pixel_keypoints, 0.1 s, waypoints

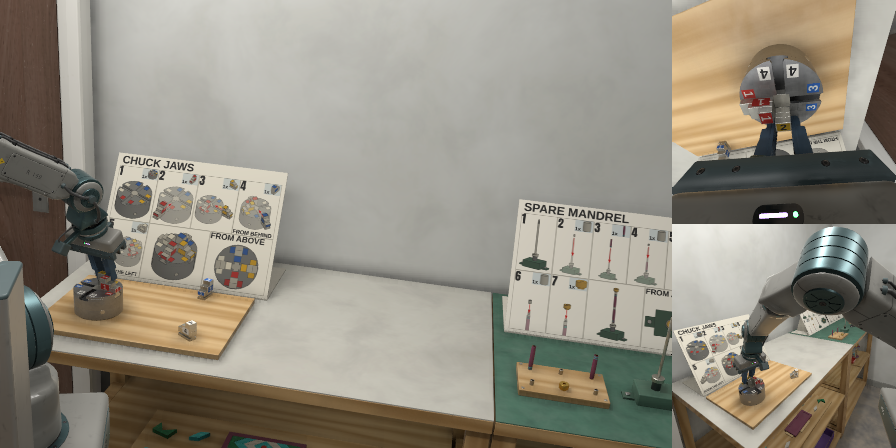R -488 107 1696, 5 77 63, -93 -19 31, 18. Camera 799, 7 -94 -34

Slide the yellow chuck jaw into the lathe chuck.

R258508501281578498261571501
